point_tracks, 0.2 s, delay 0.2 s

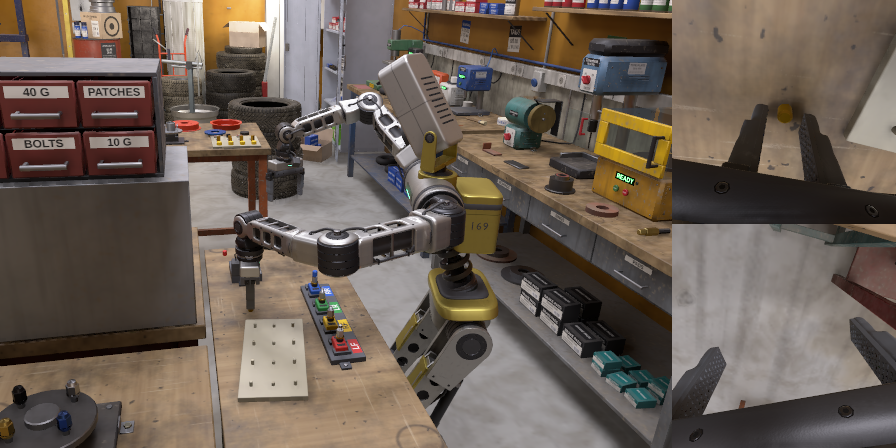R -169 -99 1958, -4 93 36, -76 21 -62, 110. L -217 195 1484, -4 93 37, 14 37 -92, 29. Base. Camera 757, 4 -93 -36
0: (284.7, 158.7, 1.914)
1: (299.8, 190.1, 1.998)
2: (268.3, 197.0, 1.918)
10: (248.8, 256.7, 1.440)
11: (249.5, 304.4, 1.462)
12: (249.4, 295.0, 1.507)
base: (0.000, 0.000, 0.000)

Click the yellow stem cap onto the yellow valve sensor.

0: (284.6, 158.7, 1.915)
1: (299.8, 190.1, 1.998)
2: (268.3, 197.0, 1.918)
10: (248.9, 261.2, 1.445)
11: (249.7, 308.8, 1.466)
12: (249.5, 299.3, 1.511)
